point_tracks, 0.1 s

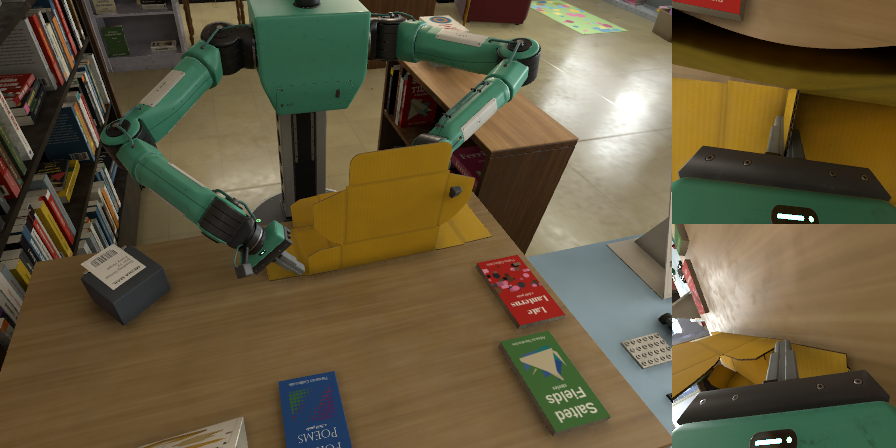R -84 98 954, 67 51 55, -72 62 31, 0. L 228 20 1074, 5 90 44, -97 15 -20, 2. Base. Camera 750, 3 -74 -67
0: (255.8, 241.1, 0.888)
1: (300.3, 264.6, 0.951)
2: (294.1, 269.9, 0.957)
10: (428.4, 186.1, 1.022)
11: (422.0, 231.6, 1.072)
12: (430.3, 230.2, 1.077)
base: (0.000, 0.000, 0.000)

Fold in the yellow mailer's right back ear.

0: (268.9, 246.6, 0.889)
1: (313.7, 268.1, 0.951)
2: (307.6, 273.4, 0.958)
10: (427.7, 195.3, 1.035)
11: (421.5, 239.4, 1.087)
12: (428.8, 238.2, 1.091)
